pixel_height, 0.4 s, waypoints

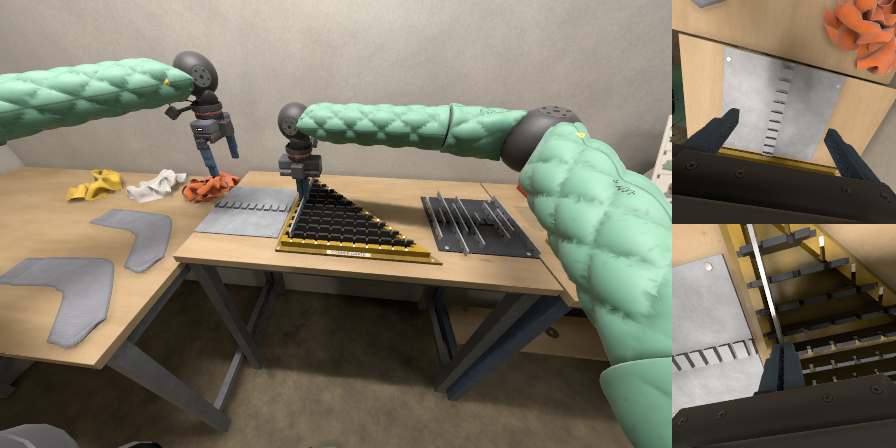R -96 361 580, 0 100 0, 99 0 -11, 3. L -315 268 606, 0 100 0, 10 0 99, 110. Base. Head 6 39. Camera 415, 0 63 78, 100 0 0

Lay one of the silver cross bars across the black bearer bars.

R303197046500500500497 L224161148500500500500 B500500500
